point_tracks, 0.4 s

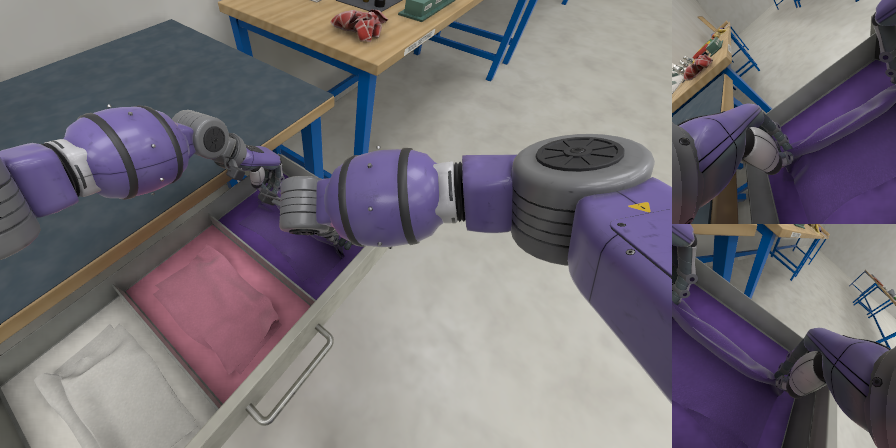R 1 31 624, -5 64 77, 61 -59 53, 0, tips 16 43 123, 22 53 127, 3 50 125, -12 47 122. L -155 -74 699, -5 64 77, -66 56 -51, 0, tips 18 -44 122, 22 -58 125, 4 -53 123, -13 -52 122. Base. Head 6 54. Camera 1278, 0 -58 -81
0: (338.8, 197.0, 0.532)
1: (332.4, 241.1, 0.619)
2: (338.4, 235.1, 0.629)
3: (0.016, 0.043, 0.123)
4: (0.022, 0.053, 0.127)
5: (0.003, 0.050, 0.125)
6: (-0.012, 0.047, 0.122)
10: (260.5, 147.4, 0.606)
11: (264.3, 192.8, 0.694)
12: (271.0, 188.4, 0.704)
13: (0.018, -0.044, 0.122)
14: (0.022, -0.058, 0.125)
15: (0.004, -0.053, 0.123)
16: (-0.013, -0.052, 0.122)
base: (0.000, 0.000, 0.000)
head: (0.101, 0.949)

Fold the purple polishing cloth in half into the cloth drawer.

0: (346.3, 197.0, 0.558)
1: (337.9, 240.3, 0.643)
2: (343.5, 234.7, 0.654)
3: (0.018, 0.063, 0.114)
4: (0.019, 0.035, 0.119)
5: (0.004, 0.043, 0.121)
10: (271.1, 149.6, 0.634)
11: (271.6, 193.9, 0.719)
12: (278.0, 189.9, 0.729)
13: (0.018, -0.061, 0.114)
14: (0.020, -0.044, 0.119)
15: (0.005, -0.050, 0.122)
